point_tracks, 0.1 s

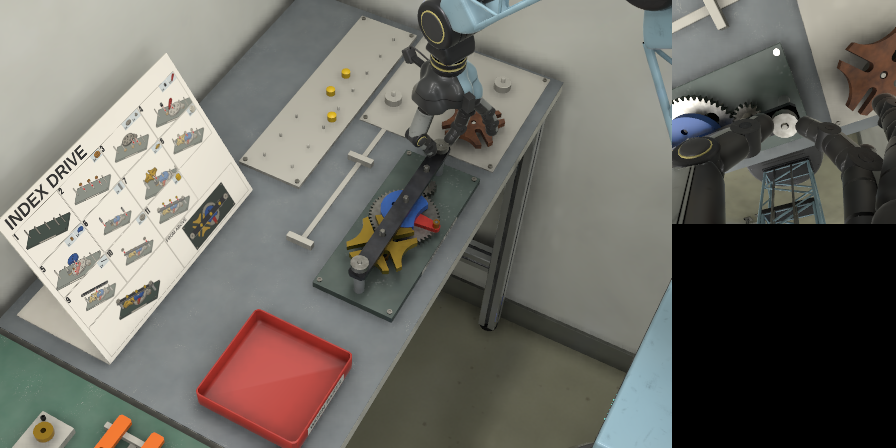R 184 -148 1779, 1 63 78, 81 -47 36, 22, tips 0 -23 175, 30 95 176, 0 22 179, -30 94 176. Base. Camera 1371, 0 -63 -78
0: (444.4, 89.4, 1.685)
1: (430.4, 144.2, 1.771)
2: (448.6, 133.9, 1.786)
3: (0.000, -0.023, 0.175)
4: (0.030, 0.095, 0.176)
5: (0.000, 0.022, 0.179)
6: (-0.030, 0.094, 0.176)
base: (0.000, 0.000, 0.000)

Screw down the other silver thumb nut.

0: (444.4, 89.4, 1.684)
1: (433.8, 142.4, 1.773)
2: (445.2, 135.7, 1.783)
3: (0.000, -0.011, 0.171)
4: (0.030, 0.094, 0.176)
5: (0.000, 0.002, 0.171)
6: (-0.030, 0.095, 0.176)
